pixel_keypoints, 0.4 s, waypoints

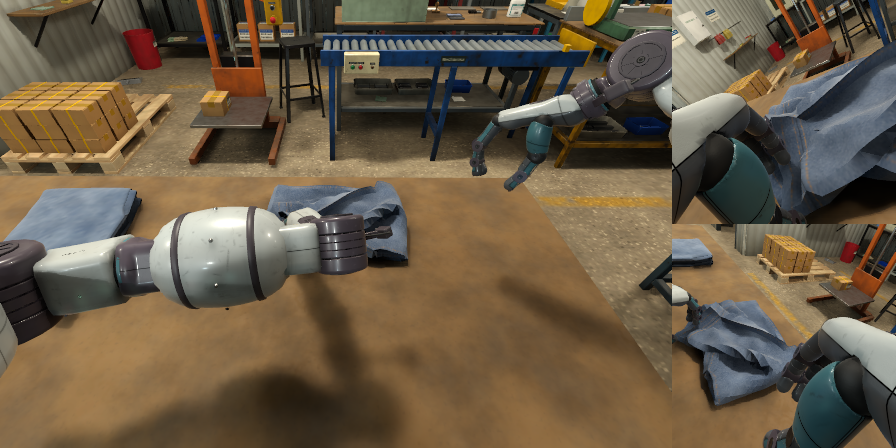R 314 -99 635, -22 83 51, -65 -52 56, 45, tips 21 25 153, 30 90 155, 6 90 155. L -65 63 726, -13 57 81, 51 74 -44, 55, tips 21 -20 153, 30 -96 155, 6 -96 155. Base. Head 0 43. Camera 592, 0 -73 -68

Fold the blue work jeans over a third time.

R689332500672434503644415497t500500500i500499500 L478504528t500500500
